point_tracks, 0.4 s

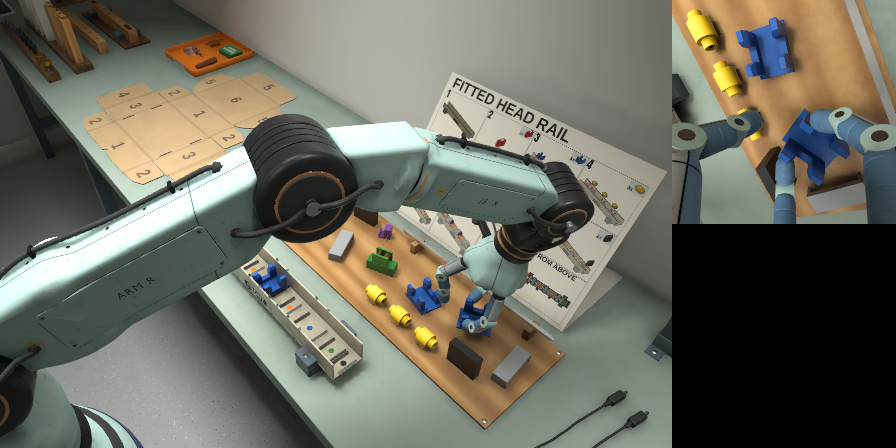R 202 128 868, -29 63 72, 90 43 -1, 46, tips 0 -29 147, 27 17 148, -27 17 148. Base. Camera 752, -2 -74 -67
0: (500.1, 259.4, 0.782)
1: (442.8, 294.0, 0.868)
2: (480.3, 312.1, 0.867)
3: (0.000, -0.029, 0.147)
4: (0.027, 0.017, 0.148)
5: (-0.027, 0.017, 0.148)
base: (0.000, 0.000, 0.000)

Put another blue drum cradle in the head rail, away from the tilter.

0: (500.4, 258.5, 0.780)
1: (447.3, 295.4, 0.867)
2: (476.0, 309.2, 0.866)
4: (0.021, 0.014, 0.146)
5: (-0.021, 0.015, 0.146)
